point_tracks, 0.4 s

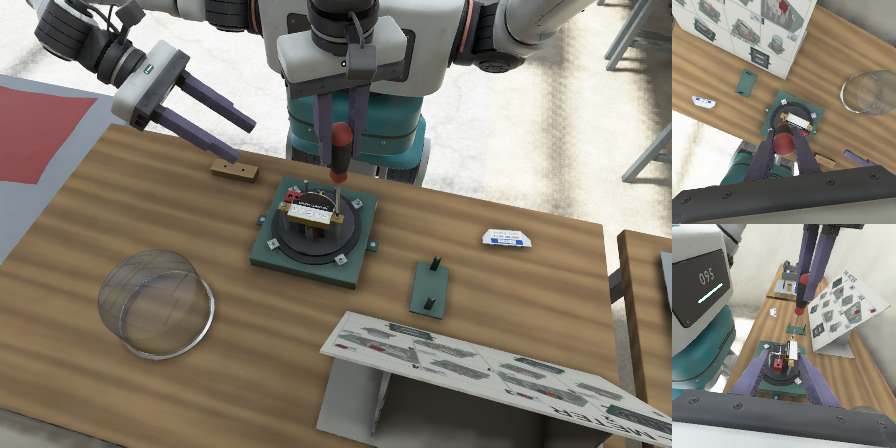R -150 -132 655, 80 48 36, -25 81 -53, 56. L 5 -102 571, -1 54 84, -95 27 -19, 29. Base. Camera 1586, 1 -54 -84
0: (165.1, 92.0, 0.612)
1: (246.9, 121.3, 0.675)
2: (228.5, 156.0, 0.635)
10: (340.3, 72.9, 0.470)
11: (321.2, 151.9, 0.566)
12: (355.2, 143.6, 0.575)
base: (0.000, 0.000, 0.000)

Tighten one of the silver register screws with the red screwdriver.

0: (164.9, 92.3, 0.611)
1: (246.8, 121.6, 0.675)
2: (228.4, 156.3, 0.635)
10: (340.8, 77.4, 0.474)
11: (327.2, 144.1, 0.581)
12: (349.9, 157.2, 0.569)
